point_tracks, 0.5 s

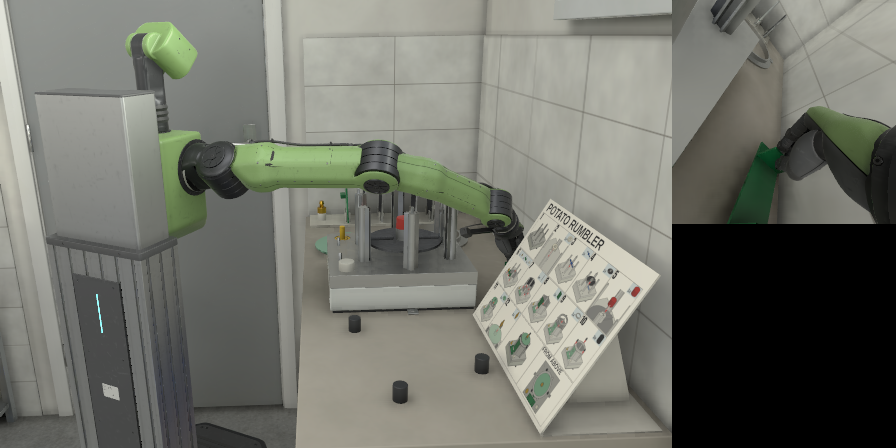R 433 97 1474, 39 87 30, 24 -41 88, 0, tips 15 39 123, 24 51 125, 6 52 125, -10 41 57. Base. Camera 1360, -2 -95 -30
0: (499.0, 219.9, 1.438)
1: (514.6, 265.2, 1.465)
2: (514.4, 261.3, 1.482)
3: (0.015, 0.039, 0.123)
4: (0.024, 0.051, 0.125)
5: (0.006, 0.052, 0.125)
6: (-0.010, 0.041, 0.057)
base: (0.000, 0.000, 0.000)

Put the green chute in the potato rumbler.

0: (500.9, 213.5, 1.432)
1: (515.1, 259.4, 1.460)
2: (514.9, 255.6, 1.478)
3: (0.024, 0.087, 0.087)
4: (0.015, 0.021, 0.107)
5: (0.003, 0.026, 0.106)
6: (-0.010, 0.042, 0.056)
